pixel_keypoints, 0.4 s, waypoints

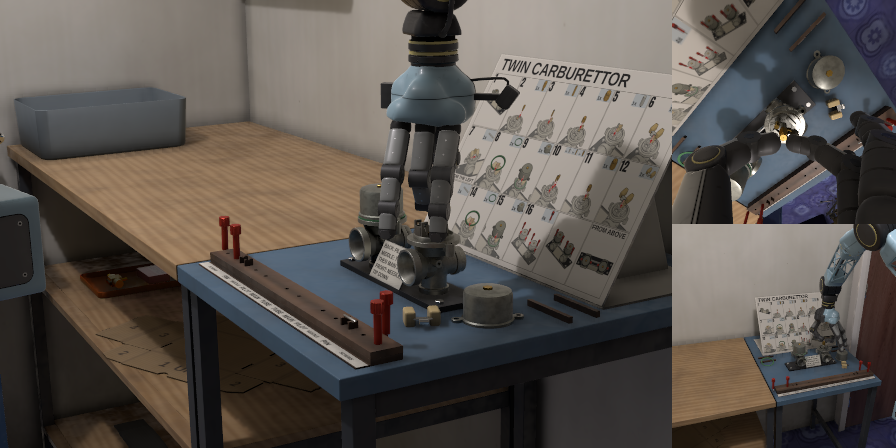R 120 -22 1384, 2 97 24, -34 24 -91, 5, tips 0 -16 158, 30 95 176, 0 12 161, -30 95 176. Base. Camera 1232, -3 -97 -24

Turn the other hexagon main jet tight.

R597326500590467501604473498t500498500i500519490m500504500r500523486 B499500500
